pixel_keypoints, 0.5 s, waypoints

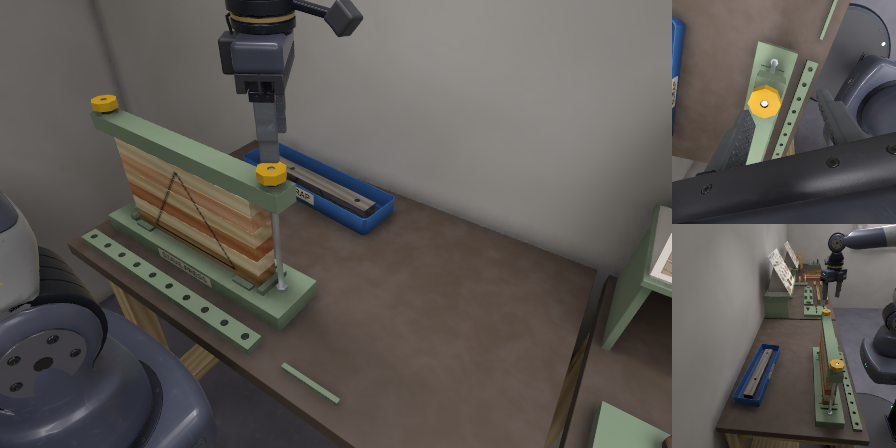R -73 -103 499, -1 78 63, -2 63 -78, 62. Base. Camera 1363, 2 -78 -62

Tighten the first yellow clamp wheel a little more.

R441204338455358387443430336 B500500500
